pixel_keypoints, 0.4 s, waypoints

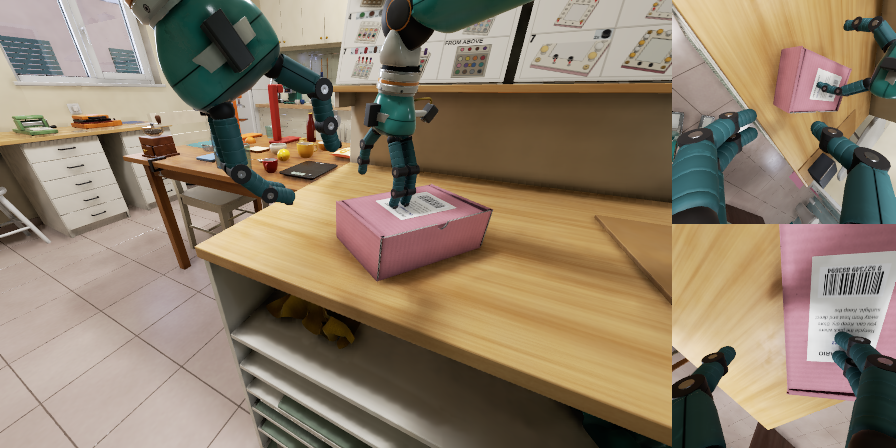R 81 -78 463, -6 80 60, 41 56 -71, 110, tips 0 -64 146, 12 63 147, -12 63 147. L -34 -65 269, 48 58 66, 69 -72 13, 60, tips 0 39 146, 12 -38 147, -12 -38 147. Base. Head -13 28. Camera 1068, 0 -88 -47

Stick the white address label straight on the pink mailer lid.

R557307470525395485568444466t500492500i500507500m500508500 L378231500494368501440449499t500500500m500500500 B500500500 E500500
